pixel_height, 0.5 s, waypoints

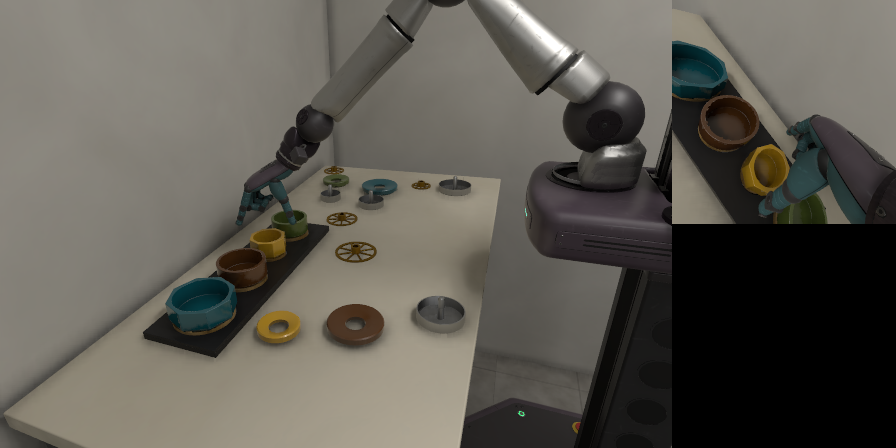R -172 389 865, -4 100 0, -100 -4 -2, 72, tips 15 -12 123, 15 105 124, 6 44 79, -10 40 77, -21 37 79. Base. Camera 490, -2 42 91, 100 5 0

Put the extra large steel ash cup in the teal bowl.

R272216101500501500479t500517501i500487501m500499496r500500489l500502481 B500499500
